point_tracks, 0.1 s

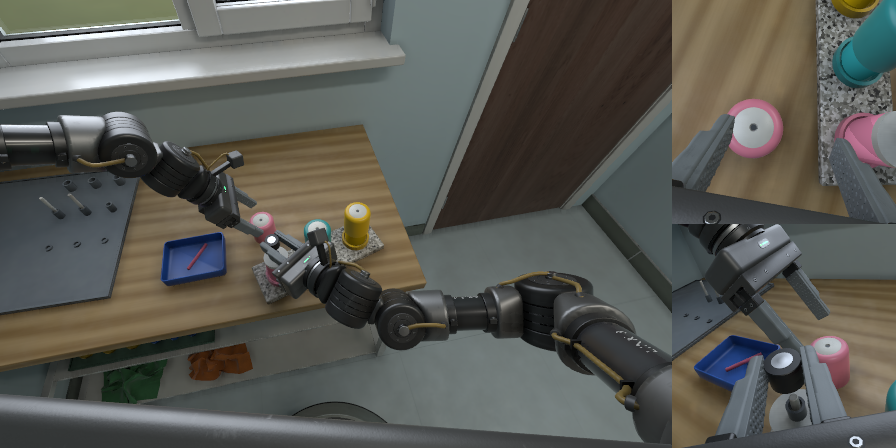R -122 37 636, -72 -39 57, 67 -60 43, 27. L -185 -16 725, 49 38 78, 31 77 -56, 76. Base. Camera 692, 0 -58 -81
0: (314.6, 270.7, 0.568)
1: (263.6, 249.2, 0.626)
2: (281.4, 234.3, 0.646)
10: (209.7, 191.6, 0.631)
11: (256.0, 232.7, 0.698)
12: (249.0, 200.3, 0.752)
base: (0.000, 0.000, 0.000)

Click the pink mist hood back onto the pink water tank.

0: (314.6, 270.9, 0.567)
1: (268.7, 245.0, 0.631)
2: (276.3, 238.6, 0.640)
10: (210.9, 191.5, 0.658)
11: (255.6, 231.3, 0.725)
12: (247.9, 198.8, 0.780)
